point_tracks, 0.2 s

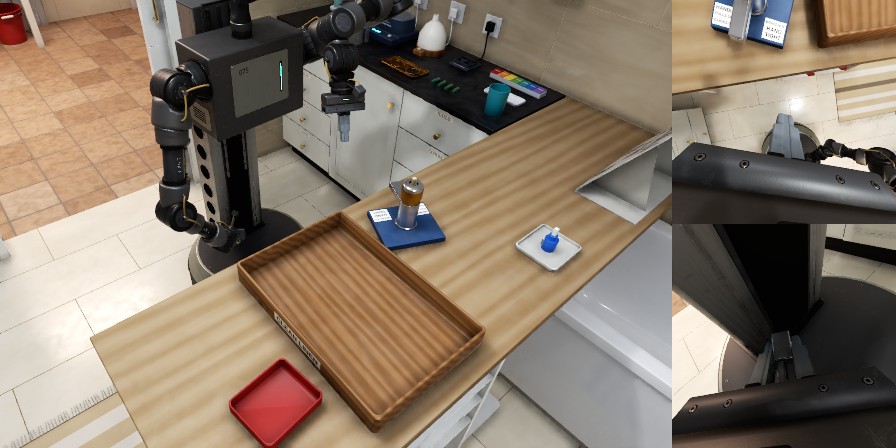R -417 29 1979, -7 -11 99, 100 0 7, 22. L 24 -242 1336, 5 91 41, -95 16 -25, 0. Base. Camera 1728, 5 -74 -67
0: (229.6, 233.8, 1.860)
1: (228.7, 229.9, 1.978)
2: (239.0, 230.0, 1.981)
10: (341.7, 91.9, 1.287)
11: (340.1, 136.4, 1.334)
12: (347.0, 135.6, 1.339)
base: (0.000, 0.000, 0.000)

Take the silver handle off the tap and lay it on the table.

0: (228.9, 229.3, 1.844)
1: (230.8, 225.7, 1.963)
2: (235.8, 225.7, 1.964)
10: (342.2, 83.9, 1.272)
11: (340.6, 129.3, 1.318)
12: (347.5, 128.4, 1.323)
